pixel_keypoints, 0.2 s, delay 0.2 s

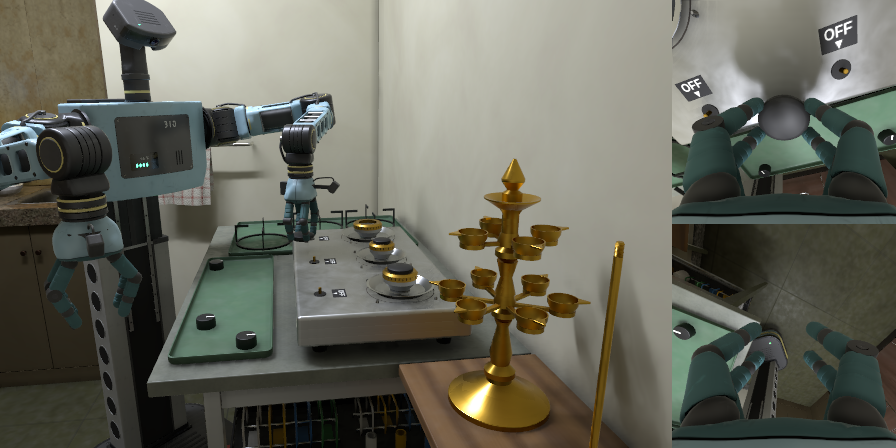R -337 120 700, 2 97 24, -83 15 -54, 45, tips 18 -31 131, 19 31 131, -19 31 131, -19 -31 131. L -80 21 1177, 1 97 24, -22 24 -95, 41, tips 19 28 131, 19 -29 131, -19 -29 131, -19 29 131. Base. Camera 1302, -2 -97 -25

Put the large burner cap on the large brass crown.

R251502500289616502235633499t500500500i500501499m500501499r500500499 L512409563511483569514477555t500494499i500512498m500512497r500489497 B500500500
